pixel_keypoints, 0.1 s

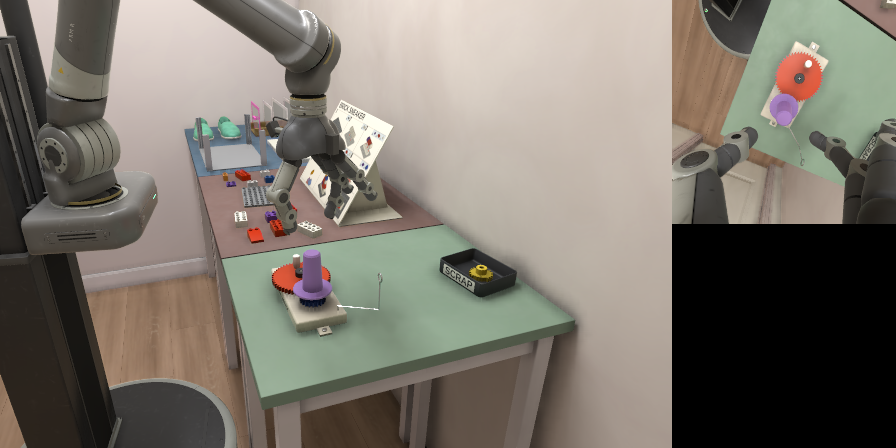R -44 -18 852, 0 91 41, 72 -28 63, 70, tips 0 -48 176, 30 123 159, 0 45 178, -30 124 157. Base. Camera 535, 0 -91 -41

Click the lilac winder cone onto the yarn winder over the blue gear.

done
